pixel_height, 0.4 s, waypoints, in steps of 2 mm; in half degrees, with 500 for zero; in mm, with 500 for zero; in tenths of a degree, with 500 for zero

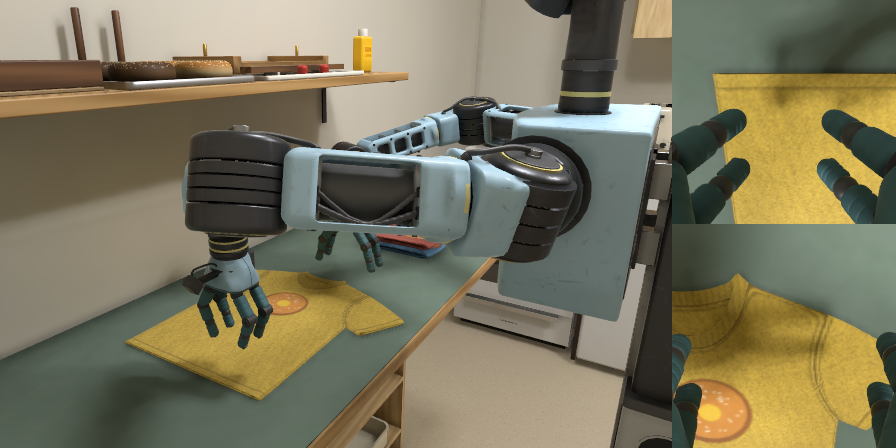R 25 425 1036, 0 100 0, 85 0 -53, 112, tips 19 -66 131, 19 66 131, -19 66 131, -19 -66 131. L -167 424 728, 0 100 0, -85 0 53, 46, tips 19 31 131, 19 -31 131, -19 -31 131, -19 31 131. Base. Camera 1315, 0 32 95, 100 1 0

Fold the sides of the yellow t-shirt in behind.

R347260441500500500486t500512500i500488500m500488500r500512500 L235334441500500500501t500500500i500499500m500499500r500500500 B500500500
